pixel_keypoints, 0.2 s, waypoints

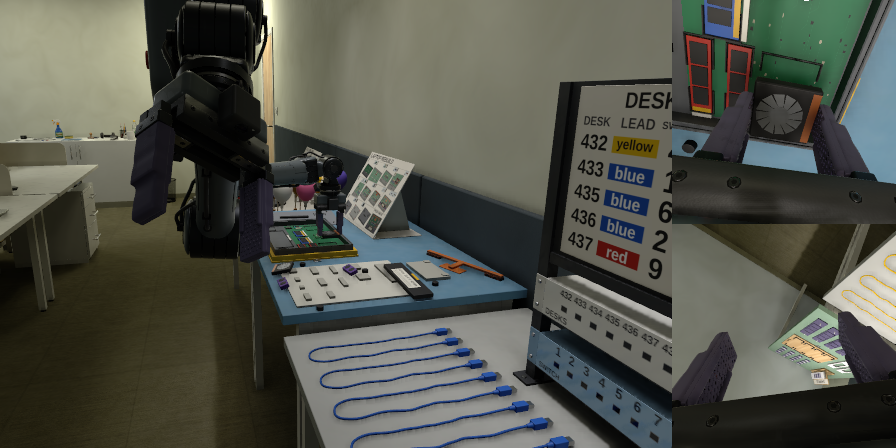R -103 2 394, 8 88 -46, 60 33 73, 94. L -21 23 1594, -1 97 24, 96 -6 28, 55. Base. Camera 490, 1 -97 -25

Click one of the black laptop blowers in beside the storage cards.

R377328499308463498422533498 L492458506502511505483512507 B500500500
